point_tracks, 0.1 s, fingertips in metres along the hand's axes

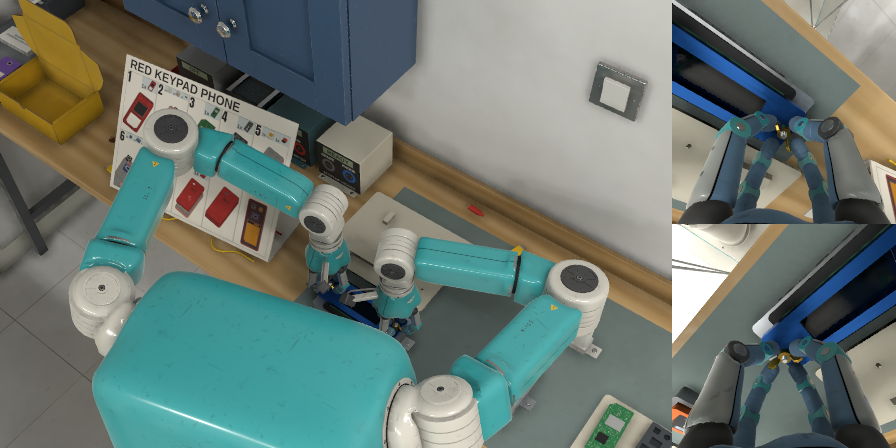R 111 184 1614, 5 62 78, 58 -65 49, 19, tips 0 -16 123, 17 0 124, 0 16 123, -16 0 123. L -11 111 1679, 5 63 77, -75 54 -39, 19, tips 0 16 123, 18 0 124, 0 -16 123, -18 0 124. Base. Camera 1426, -4 -63 -78
0: (395.7, 285.8, 1.520)
1: (389.5, 330.4, 1.604)
2: (401.0, 315.4, 1.623)
3 thumb: (0.000, -0.016, 0.123)
4 index: (0.017, 0.000, 0.124)
5 middle: (0.000, 0.016, 0.123)
6 ring: (-0.016, 0.000, 0.123)
10: (325.6, 242.4, 1.586)
11: (321.3, 286.6, 1.672)
12: (336.7, 275.1, 1.687)
13 thumb: (0.000, 0.016, 0.123)
14 index: (0.018, 0.000, 0.124)
15 middle: (0.000, -0.016, 0.123)
16 ring: (-0.018, 0.000, 0.124)
base: (0.000, 0.000, 0.000)

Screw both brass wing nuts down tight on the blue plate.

0: (395.8, 283.9, 1.516)
1: (385.6, 327.9, 1.601)
2: (405.0, 314.7, 1.617)
3 thumb: (0.000, -0.020, 0.123)
4 index: (0.020, 0.000, 0.123)
5 middle: (0.000, 0.020, 0.123)
6 ring: (-0.021, 0.000, 0.123)
10: (325.2, 241.1, 1.581)
11: (318.1, 283.6, 1.670)
12: (339.5, 275.3, 1.679)
13 thumb: (0.000, 0.019, 0.123)
14 index: (0.022, 0.000, 0.124)
15 middle: (0.000, -0.019, 0.123)
16 ring: (-0.020, 0.000, 0.123)
